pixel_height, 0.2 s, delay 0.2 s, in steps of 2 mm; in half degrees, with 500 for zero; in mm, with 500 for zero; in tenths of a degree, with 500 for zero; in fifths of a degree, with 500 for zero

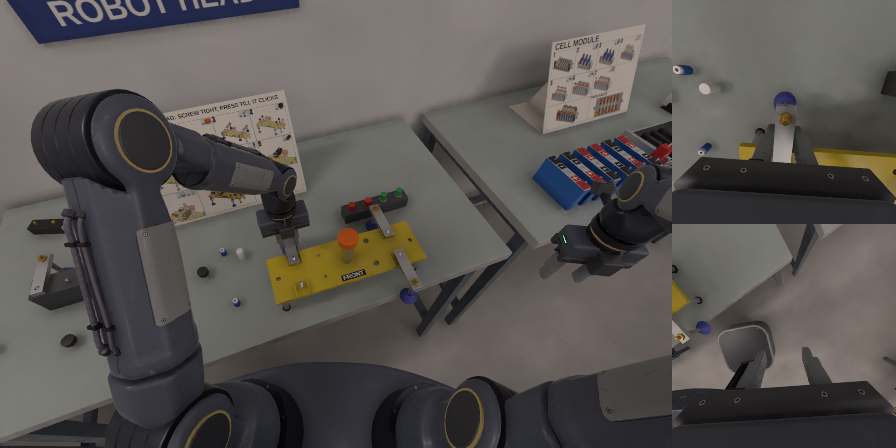R 429 526 268, 0 100 0, 99 0 -13, 50. L -121 655 424, 0 100 0, 95 0 32, 25. Base. Head 1 54. Camera 1594, 0 81 59, 100 0 0

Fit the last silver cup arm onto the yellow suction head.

R561272534 L287239474500500500512
